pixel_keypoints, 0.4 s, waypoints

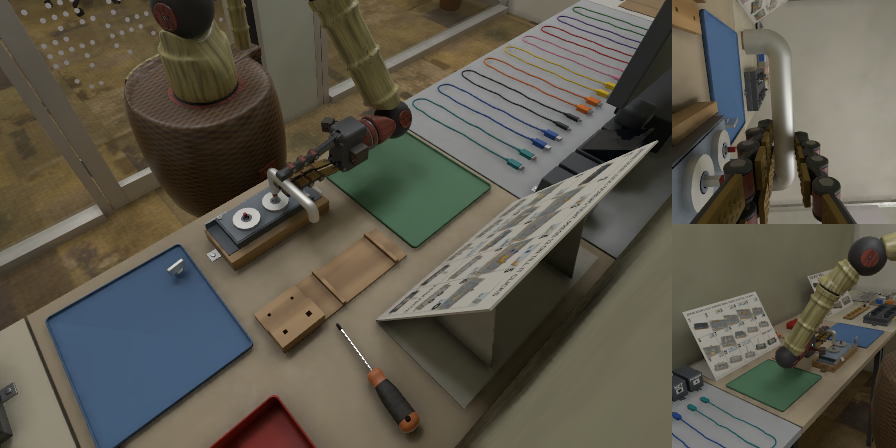R -89 -84 745, -76 51 -42, 0 -64 -77, 18. Base. Camera 1479, -1 -63 -77

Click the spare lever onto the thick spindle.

R498390502450441498448424507 B500500500
